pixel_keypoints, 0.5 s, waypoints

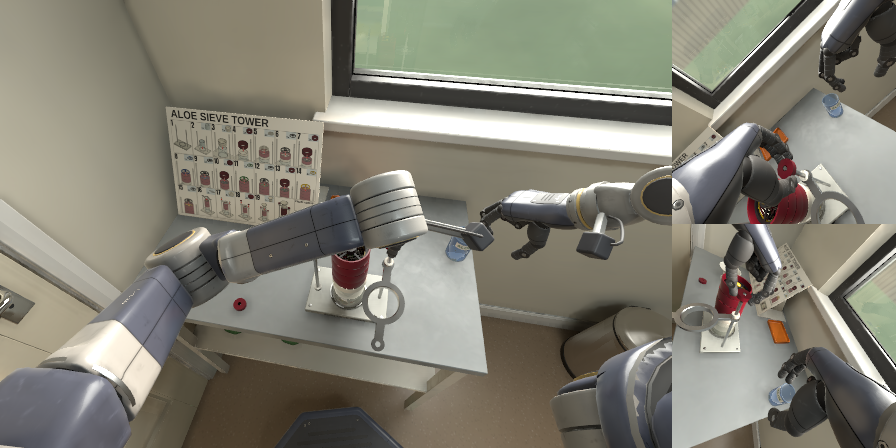R 304 35 545, 0 62 79, -65 -60 47, 44, tips 15 17 124, 24 76 125, 6 76 125, -10 40 66, -22 39 60. L 105 34 533, 0 62 78, -32 74 -59, 21, tips 16 -28 124, 24 -64 126, 6 -65 125, -10 -43 56, -22 -42 51. Base. Head -5 52. Camera 684, 0 -62 -78

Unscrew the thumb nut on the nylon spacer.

R698459500681544498647510503t500499500i500500500m500500500r500500500l500500500 L568457502556535509557519494t502480494i498511497m499510496r500500500l500500500 B500500500
